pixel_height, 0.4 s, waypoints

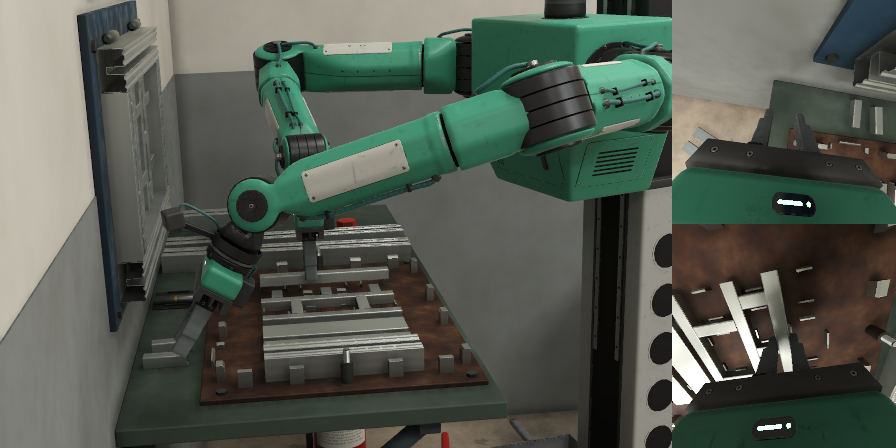R -64 517 1634, 0 100 0, -9 0 100, 18. L -215 463 1187, -53 85 -4, -9 -1 100, 32. Base. Camera 563, -1 26 97, 100 4 0

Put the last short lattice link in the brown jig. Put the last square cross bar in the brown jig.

R310271044500500500491 L183339100 B500500500
